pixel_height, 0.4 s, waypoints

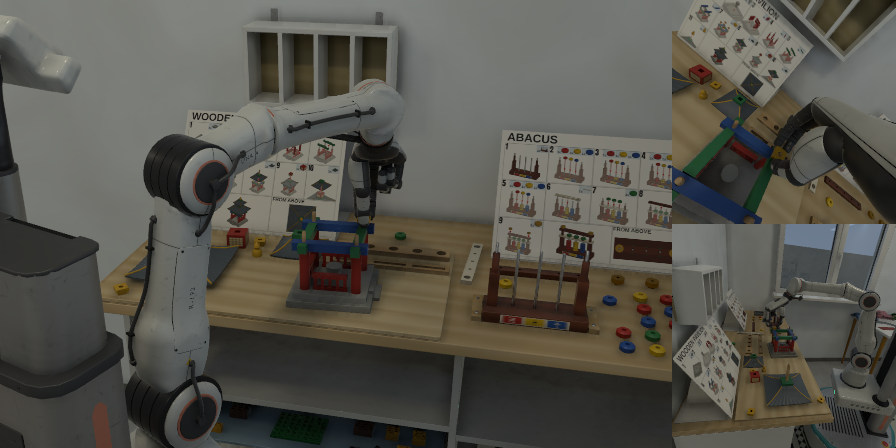R 62 586 1436, 0 100 -1, 9 1 100, 22, tips 21 42 177, 33 85 178, 9 84 178, -14 60 79, -31 60 72. Base. Camera 751, 0 39 92, 100 -1 0

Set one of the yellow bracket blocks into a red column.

R363213164500500500505t500497500i500503500m500503500r500499500l501500500
